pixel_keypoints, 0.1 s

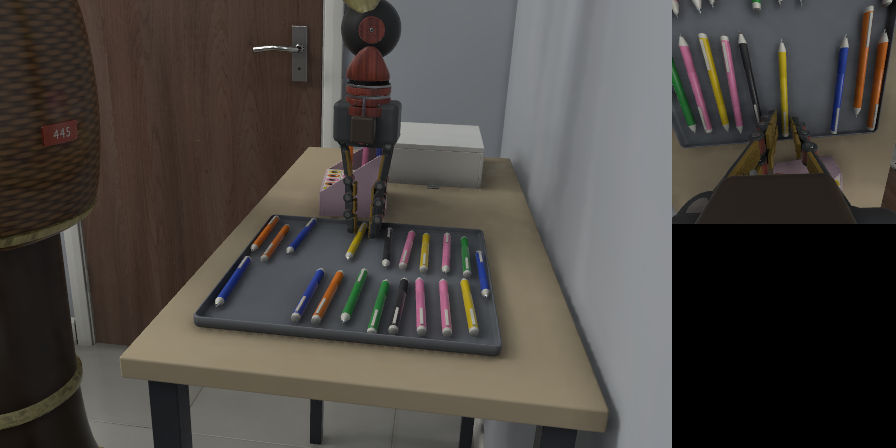R 42 -6 969, -2 94 33, -98 -9 19, 21. Base. Camera 347, 2 -94 -34

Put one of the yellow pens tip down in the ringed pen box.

R530376500533494502520492498 B500500500
